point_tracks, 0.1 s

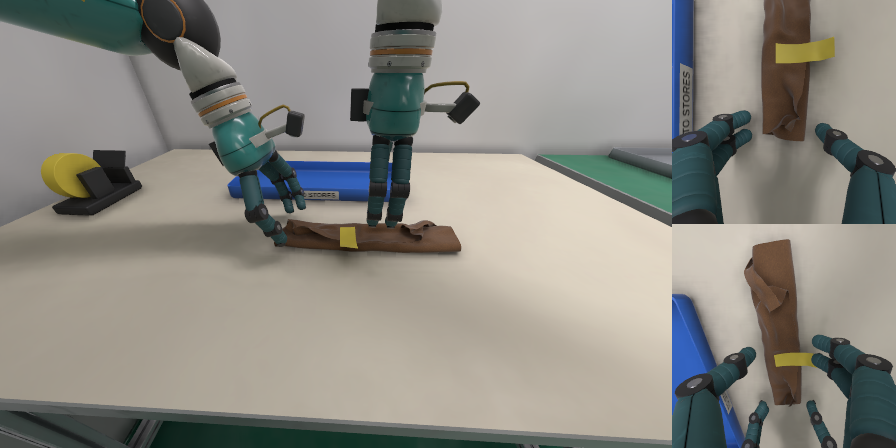R 62 -32 308, 0 82 57, -11 57 -82, 62, tips 0 -40 146, 12 39 146, -12 39 147. L -75 -10 342, 34 79 51, -8 57 -82, 71, tips 0 44 146, 12 -44 146, -12 -44 147. Base. Head 26 34. Camera 222, 0 -83 -56
0: (392.9, 101.1, 0.240)
1: (378.4, 186.9, 0.341)
2: (381.7, 215.9, 0.275)
3: (0.000, -0.040, 0.146)
4: (0.012, 0.039, 0.146)
5: (-0.012, 0.039, 0.147)
10: (242.3, 140.0, 0.281)
11: (277.1, 234.8, 0.305)
12: (292.7, 202.2, 0.380)
13: (0.000, 0.044, 0.146)
14: (0.012, -0.044, 0.146)
15: (-0.012, -0.044, 0.147)
base: (0.000, 0.000, 0.000)
head: (0.449, 0.600)

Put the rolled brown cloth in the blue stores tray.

0: (393.0, 100.8, 0.239)
1: (378.4, 186.7, 0.341)
2: (381.7, 215.8, 0.274)
4: (0.012, 0.038, 0.146)
5: (-0.012, 0.039, 0.146)
10: (256.0, 147.6, 0.284)
11: (282.5, 241.7, 0.313)
12: (296.0, 208.4, 0.386)
13: (0.000, 0.045, 0.146)
14: (0.012, -0.044, 0.147)
15: (-0.012, -0.045, 0.147)
